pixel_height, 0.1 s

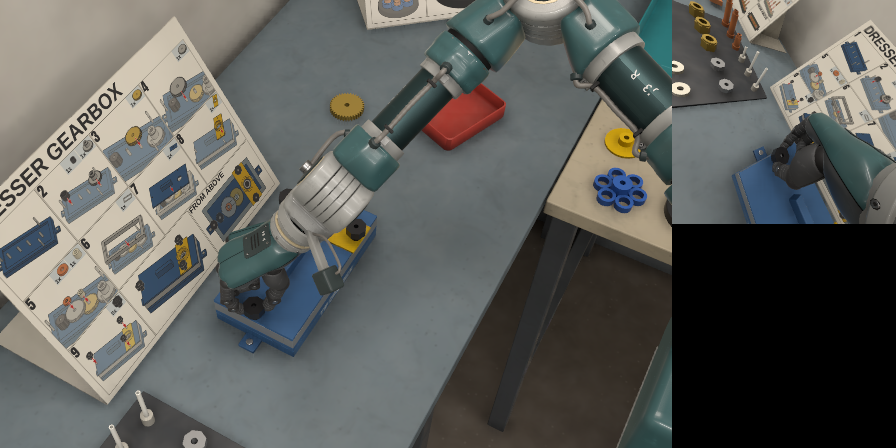R -104 971 613, 0 100 1, -99 0 -14, 10, tips 15 30 124, 15 65 126, 6 45 63, -10 42 56, -22 42 51. Base. Camera 1043, 0 79 61, 100 0 0

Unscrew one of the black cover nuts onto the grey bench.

R253304072499479500490t506540479i509457476m500500500r500500500l501500500 B500500500
